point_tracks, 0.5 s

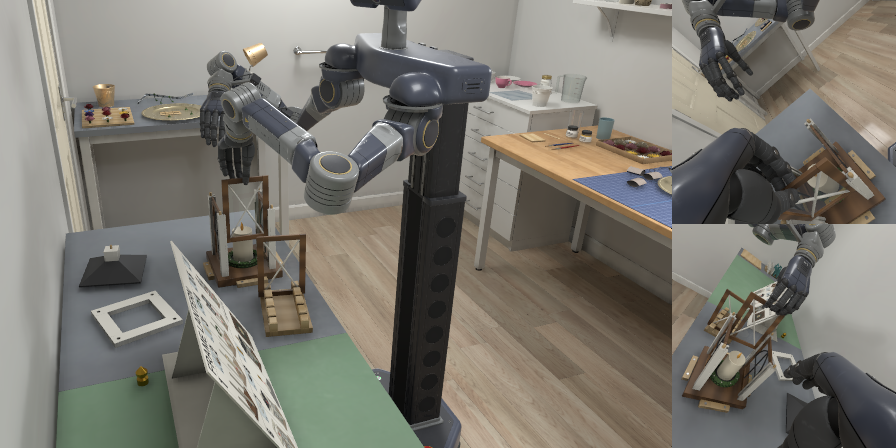R -320 -235 1697, -2 98 22, 2 22 -98, 96, tips 15 -10 124, 21 104 125, 4 104 125, -12 104 122, -27 101 104. L -220 -111 1457, -1 92 40, 31 38 -87, 0, tips 16 -40 124, 22 -55 124, 5 -54 123, -12 -61 122, -28 -64 110. Base. Camera 1647, 2 -91 -42
0: (220.2, 95.6, 1.671)
1: (224.2, 137.7, 1.753)
2: (217.6, 141.0, 1.640)
3: (0.015, -0.010, 0.124)
4: (0.021, 0.104, 0.125)
5: (0.004, 0.104, 0.125)
6: (-0.012, 0.104, 0.122)
7: (-0.027, 0.101, 0.104)
10: (241.0, 128.1, 1.410)
11: (244.5, 178.2, 1.449)
12: (243.0, 175.6, 1.466)
13: (0.016, -0.040, 0.124)
14: (0.022, -0.055, 0.124)
15: (0.005, -0.054, 0.123)
16: (-0.012, -0.061, 0.122)
17: (-0.028, -0.064, 0.110)
base: (0.000, 0.000, 0.000)

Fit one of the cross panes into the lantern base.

3: (0.015, -0.009, 0.124)
4: (0.021, 0.103, 0.125)
6: (-0.012, 0.105, 0.122)
7: (-0.028, 0.103, 0.103)
10: (242.5, 160.7, 1.444)
11: (245.8, 208.8, 1.483)
12: (244.3, 205.9, 1.500)
13: (0.016, -0.055, 0.119)
14: (0.021, -0.047, 0.122)
15: (0.005, -0.047, 0.120)
17: (-0.028, -0.063, 0.110)
